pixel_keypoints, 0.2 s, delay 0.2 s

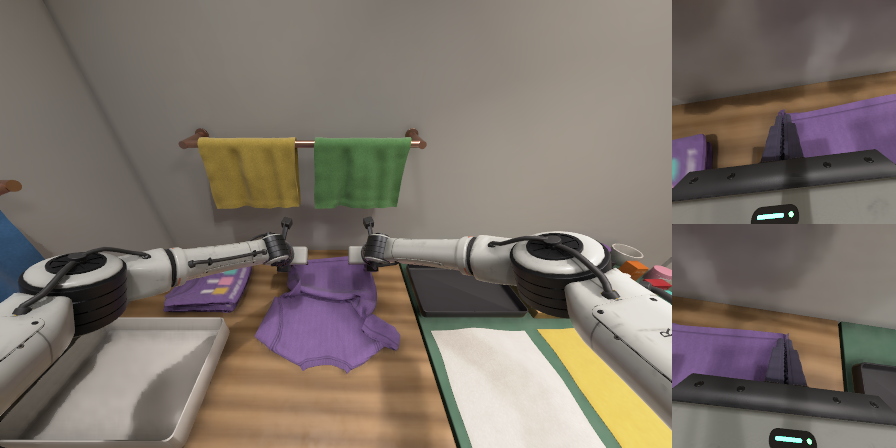R 101 126 774, 0 26 97, 100 0 0, 3. L -144 127 775, 0 26 97, 100 0 0, 3. Base. Head 0 35. Camera 1358, 0 -82 -57

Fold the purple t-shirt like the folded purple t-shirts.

R533547500524553500533553500 L450547498459554499455554499 B500500500
